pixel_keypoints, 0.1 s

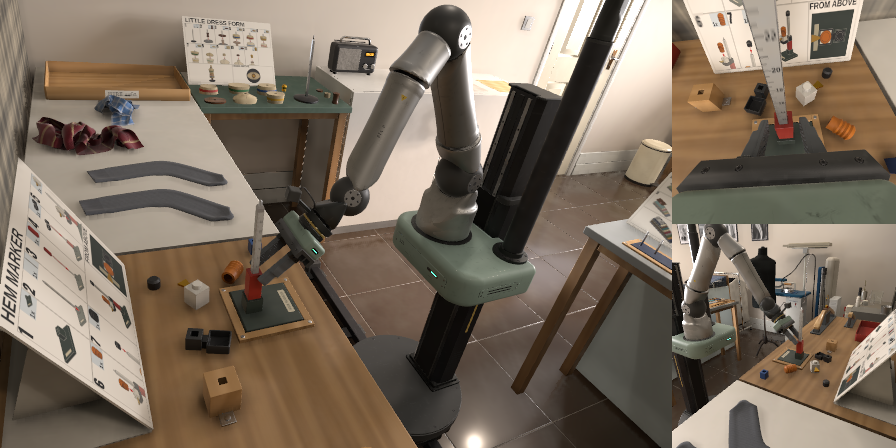R -145 89 912, -77 64 1, -43 -53 73, 43. Camera 1471, 16 -84 -51

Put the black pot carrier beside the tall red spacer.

R482496499440570499430541499
